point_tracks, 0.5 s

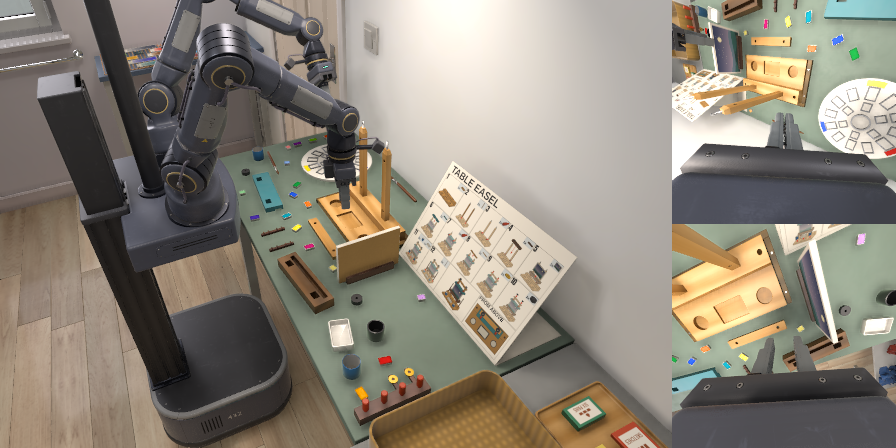R 21 -60 1249, 6 80 59, 14 58 -80, 27. L -22 -346 1483, 25 96 12, -33 -3 94, 2. Base. Camera 911, -4 -79 -62
0: (341.2, 157.0, 1.178)
1: (342.1, 194.1, 1.268)
2: (344.9, 204.4, 1.230)
10: (317.4, 66.5, 1.468)
11: (326.6, 107.5, 1.493)
12: (328.9, 106.1, 1.472)
base: (0.000, 0.000, 0.000)

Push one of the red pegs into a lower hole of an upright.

0: (375.7, 199.6, 1.100)
1: (359.1, 241.2, 1.170)
2: (371.9, 251.1, 1.138)
10: (352.7, 87.0, 1.440)
11: (365.0, 126.9, 1.440)
12: (367.9, 123.5, 1.416)
